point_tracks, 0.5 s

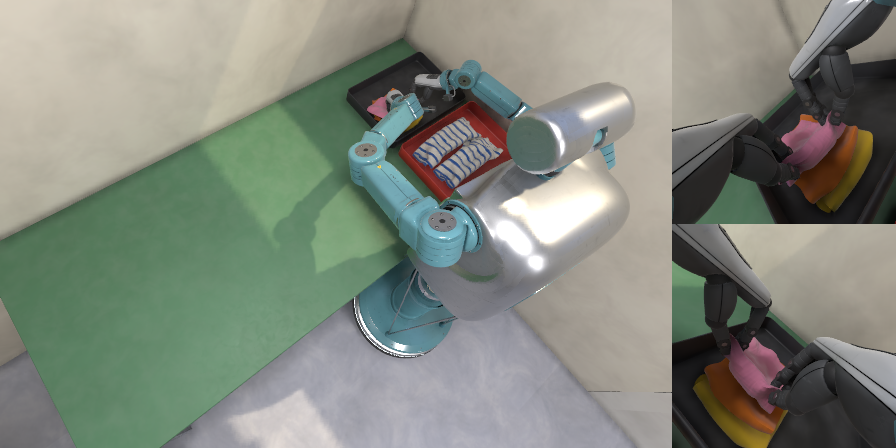R 283 -446 1385, -26 46 85, -74 -66 12, 0, tips 15 35 125, 22 50 125, 4 49 126. L 207 -394 1357, 4 27 96, 32 91 -26, 0, tips 16 -37 126, 24 -51 126, 4 -53 126. Base. Camera 1939, 13 -39 -91
0: (428.4, 74.0, 1.283)
1: (414.9, 101.8, 1.384)
2: (410.7, 98.4, 1.386)
3: (0.015, 0.035, 0.125)
4: (0.022, 0.050, 0.125)
5: (0.004, 0.049, 0.126)
10: (397.3, 92.1, 1.242)
11: (394.2, 114.6, 1.355)
12: (392.2, 109.8, 1.360)
13: (0.016, -0.037, 0.126)
14: (0.024, -0.051, 0.126)
15: (0.004, -0.053, 0.126)
base: (0.000, 0.000, 0.000)

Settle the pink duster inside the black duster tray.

0: (428.9, 71.9, 1.276)
1: (415.3, 100.0, 1.377)
2: (411.0, 96.6, 1.379)
3: (0.016, 0.051, 0.119)
4: (0.020, 0.041, 0.121)
5: (0.005, 0.044, 0.123)
10: (397.5, 90.0, 1.234)
11: (394.3, 112.8, 1.347)
12: (392.3, 108.1, 1.353)
13: (0.017, -0.057, 0.119)
14: (0.020, -0.039, 0.121)
15: (0.004, -0.047, 0.123)
